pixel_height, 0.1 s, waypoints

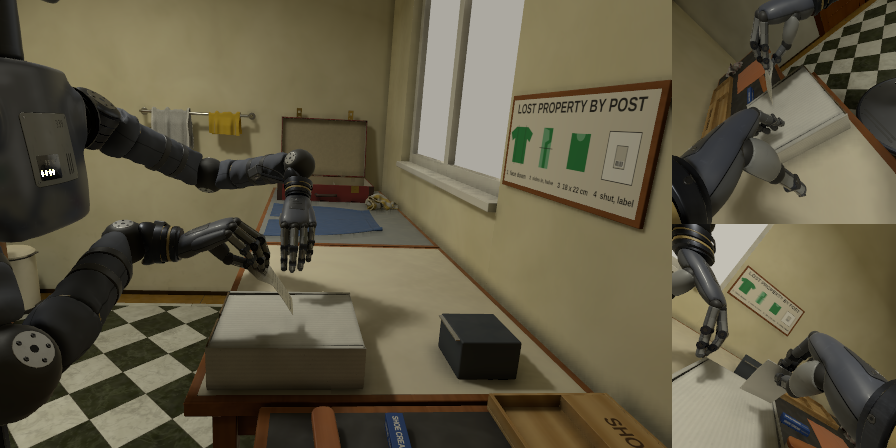R -121 250 731, 78 62 11, 62 -78 8, 0, tips 15 40 124, 21 51 126, 5 52 125, -12 47 121, -28 49 110. L -94 298 915, -5 100 -2, -11 1 99, 96, tips 15 9 124, 21 -102 126, 4 -103 125, -13 -103 121, -28 -102 104. Base. Camera 442, 1 23 97, 100 -5 0

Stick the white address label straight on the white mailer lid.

R277259193500505499500t501508497i499494497m500497499r500501501l500501500 L297252145500500500499t500502500i500497499m500499500r500498500l500499499 B500500500
